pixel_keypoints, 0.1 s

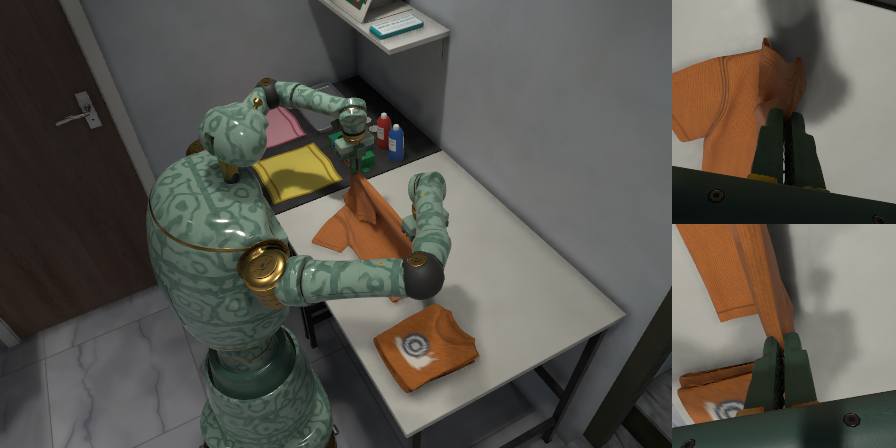R 231 64 1373, 8 70 71, 90 -36 26, 4. L 62 -170 1629, 7 71 70, 90 -35 27, 4. Base. Camera 1990, -8 -71 -70

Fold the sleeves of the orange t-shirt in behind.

R594490513589539513595535512 L523375511526420510522423511
